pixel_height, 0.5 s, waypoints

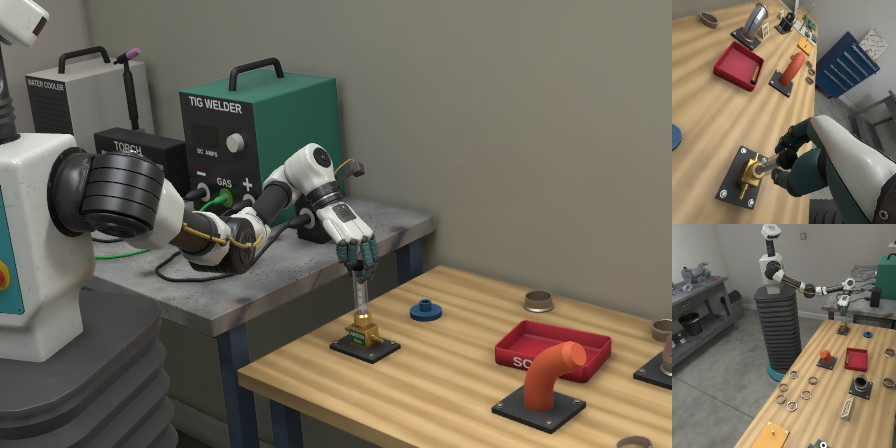R -16 756 1814, 0 100 0, 64 0 -77, 18, tips 14 31 124, 24 64 125, 5 64 126, -10 43 56, -22 42 51. Base. Camera 916, -3 34 94, 100 8 0

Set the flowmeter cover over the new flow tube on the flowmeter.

R358271161500490500509t500495500i500505500m500506500r500499500l501499501 B500500500
